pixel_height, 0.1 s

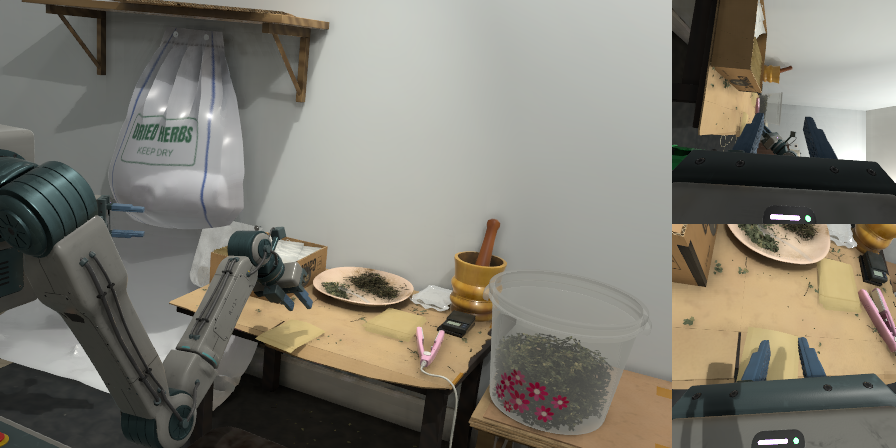R -32 550 1344, 49 72 50, 87 -33 -37, 35. L -438 455 1543, 100 -1 7, -1 -100 0, 50. Camera 623, 2 26 97, 100 -9 0

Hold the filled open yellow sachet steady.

R284307079496480462496 L138221168
